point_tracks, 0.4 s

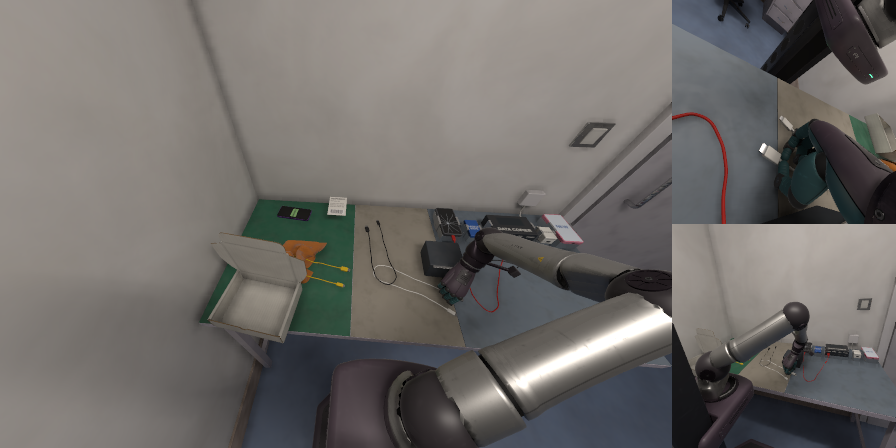R 387 244 773, -6 54 84, -58 67 -47, 0, tips 18 38 106, 20 52 108, 7 43 70, -10 41 62, -21 40 57. Base. Camera 729, 0 -68 -73
0: (466.0, 282.6, 0.672)
1: (448.0, 291.3, 0.778)
2: (446.0, 296.0, 0.768)
3: (0.018, 0.038, 0.106)
4: (0.020, 0.052, 0.108)
5: (0.007, 0.043, 0.070)
6: (-0.010, 0.041, 0.062)
7: (-0.021, 0.040, 0.057)
base: (0.000, 0.000, 0.000)

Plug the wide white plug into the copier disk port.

0: (472.6, 283.0, 0.651)
1: (452.9, 291.9, 0.756)
2: (451.1, 296.9, 0.747)
3: (0.019, 0.049, 0.100)
4: (0.021, 0.042, 0.102)
5: (0.007, 0.043, 0.068)
6: (-0.010, 0.042, 0.061)
7: (-0.021, 0.040, 0.056)
